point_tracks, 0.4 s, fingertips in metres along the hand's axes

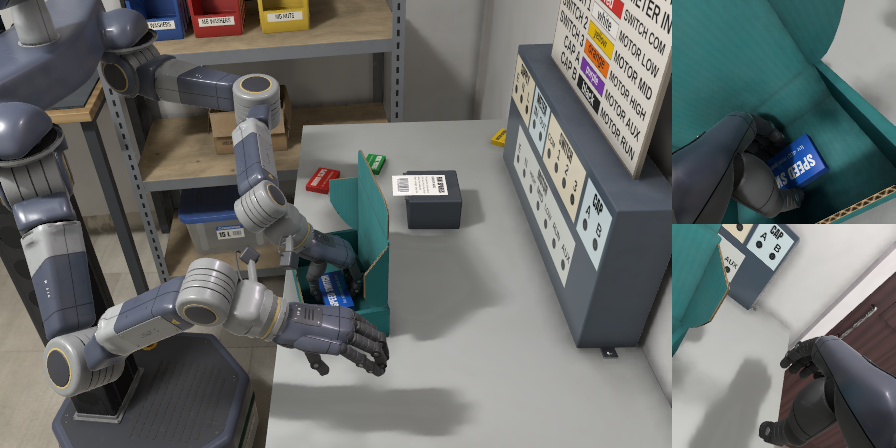R 20 196 879, 38 74 56, 92 -30 -23, 70, tips 15 4 124, 21 89 125, 4 89 126, -12 90 122, -28 92 108. L 0 126 1133, 4 79 61, -98 16 -14, 45, tips 15 -16 125, 21 -76 126, 4 -76 126, -12 -75 122, -27 -76 109. Base. Camera 1614, -4 -79 -61
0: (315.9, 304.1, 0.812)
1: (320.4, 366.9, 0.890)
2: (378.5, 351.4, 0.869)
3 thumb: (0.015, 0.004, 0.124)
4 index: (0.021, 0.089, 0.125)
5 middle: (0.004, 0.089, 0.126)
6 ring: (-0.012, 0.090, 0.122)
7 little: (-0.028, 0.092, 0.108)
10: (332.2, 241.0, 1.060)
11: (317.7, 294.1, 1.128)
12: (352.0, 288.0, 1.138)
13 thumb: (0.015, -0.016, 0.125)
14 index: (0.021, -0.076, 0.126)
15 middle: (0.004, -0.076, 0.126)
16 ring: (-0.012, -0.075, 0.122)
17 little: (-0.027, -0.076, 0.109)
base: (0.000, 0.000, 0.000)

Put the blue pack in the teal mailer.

0: (316.0, 304.1, 0.812)
1: (320.6, 367.0, 0.890)
2: (378.5, 351.6, 0.869)
7 little: (-0.028, 0.091, 0.108)
10: (332.2, 243.8, 1.063)
11: (321.8, 295.8, 1.133)
12: (348.0, 291.2, 1.140)
13 thumb: (0.016, -0.031, 0.122)
14 index: (0.021, -0.068, 0.124)
15 middle: (0.005, -0.073, 0.125)
16 ring: (-0.013, -0.073, 0.122)
